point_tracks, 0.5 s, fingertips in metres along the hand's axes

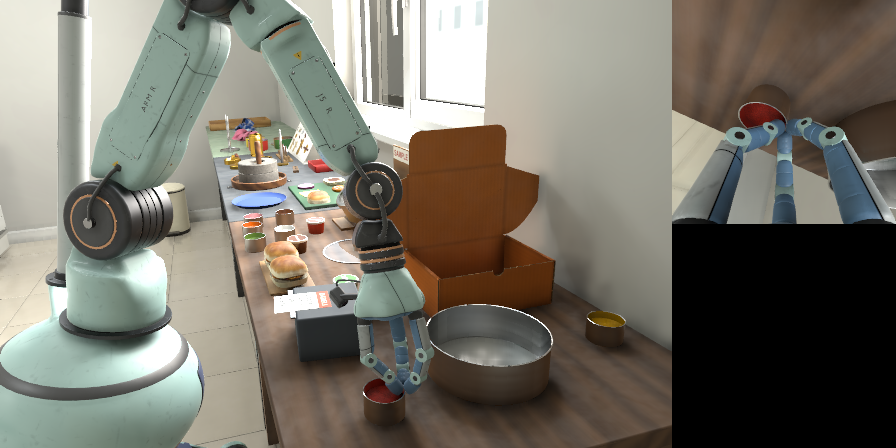R 87 207 670, 16 99 -1, 94 -15 30, 3, tips 0 -8 147, 8 6 146, -9 6 147. Base. Camera 444, -5 -95 -30
0: (386.4, 290.1, 0.671)
1: (393.1, 382.7, 0.667)
2: (408.9, 378.5, 0.674)
3 thumb: (0.000, -0.008, 0.147)
4 index: (0.008, 0.006, 0.146)
5 middle: (-0.009, 0.006, 0.147)
base: (0.000, 0.000, 0.000)

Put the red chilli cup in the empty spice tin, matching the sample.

0: (386.4, 274.3, 0.665)
1: (391.3, 368.3, 0.659)
2: (411.1, 363.1, 0.668)
3 thumb: (0.000, 0.007, 0.137)
4 index: (-0.012, -0.007, 0.132)
5 middle: (0.010, -0.008, 0.134)
